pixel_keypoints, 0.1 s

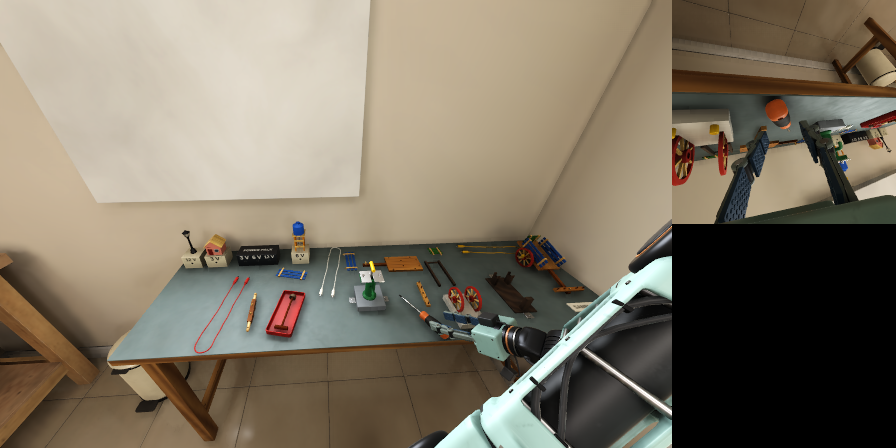R 331 298 686, -42 16 89, -85 27 -45, 55. Base. Camera 666, 0 -86 -51

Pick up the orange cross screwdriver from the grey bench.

R645680520612640513596657514 B500500500
